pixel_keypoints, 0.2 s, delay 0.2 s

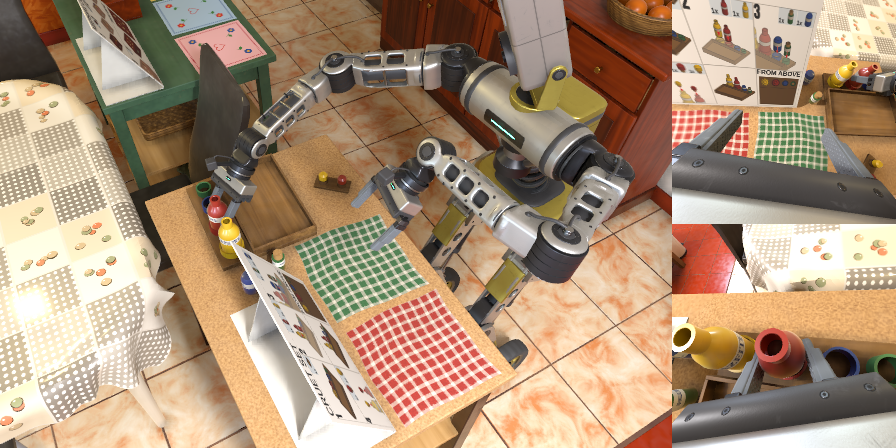R -300 -23 1446, -46 83 31, -70 -56 45, 50. L 65 -2 1189, -61 63 47, -31 -74 59, 110. Base. Camera 1181, 0 -63 -78

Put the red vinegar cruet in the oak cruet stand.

R402423500394496497373469502 L577453488529478489554548490 B500500500
